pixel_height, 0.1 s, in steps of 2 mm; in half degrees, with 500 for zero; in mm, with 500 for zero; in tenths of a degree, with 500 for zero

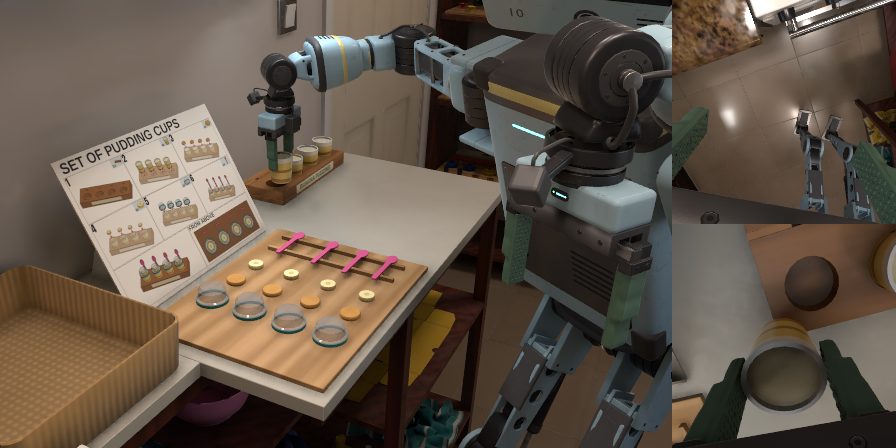R -115 589 1577, 1 100 1, 48 -2 88, 54. L 209 335 557, 0 100 0, -51 0 86, 110. Base. Camera 1560, 1 43 90, 100 -2 0

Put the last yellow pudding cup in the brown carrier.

R275154485501500500494 L560299612500500500500 B500500500
